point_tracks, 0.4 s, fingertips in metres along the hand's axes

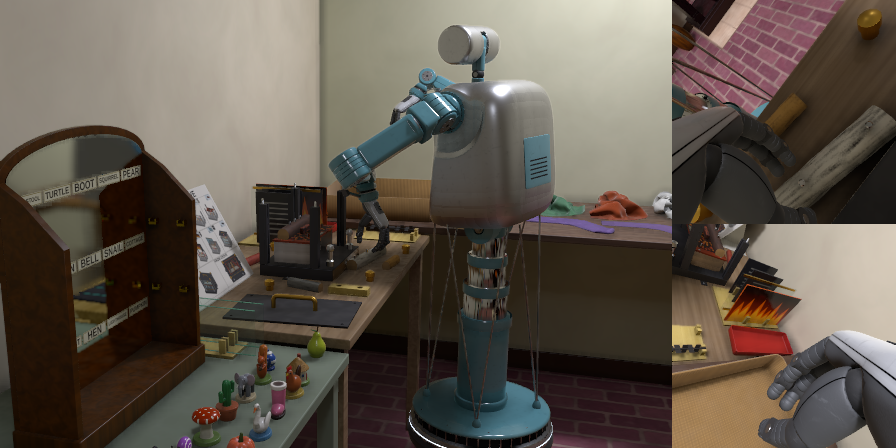R 258 -355 2922, 0 98 22, -93 8 -35, 18, tips 15 30 124, 24 63 125, 6 63 125. L 101 62 2404, -32 87 37, -82 -45 35, 43, tips 15 -18 124, 24 -76 125, 6 -76 125. Base. Camera 644, 0 -98 -22
0: (403.3, 98.3, 2.896)
1: (407.1, 129.9, 2.929)
2: (398.1, 130.3, 2.915)
3 thumb: (0.015, 0.030, 0.124)
4 index: (0.024, 0.063, 0.125)
5 middle: (0.006, 0.063, 0.125)
10: (380.2, 209.3, 2.360)
11: (358.7, 238.3, 2.415)
12: (375.4, 247.5, 2.394)
13 thumb: (0.015, -0.018, 0.124)
14 index: (0.024, -0.076, 0.125)
15 middle: (0.006, -0.076, 0.125)
base: (0.000, 0.000, 0.000)

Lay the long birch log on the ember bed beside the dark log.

0: (403.3, 98.3, 2.896)
1: (407.0, 129.9, 2.929)
2: (398.1, 130.3, 2.915)
3 thumb: (0.015, 0.031, 0.125)
4 index: (0.024, 0.064, 0.125)
10: (380.1, 219.1, 2.367)
11: (358.7, 247.8, 2.422)
12: (375.3, 257.0, 2.400)
14 index: (0.024, -0.075, 0.125)
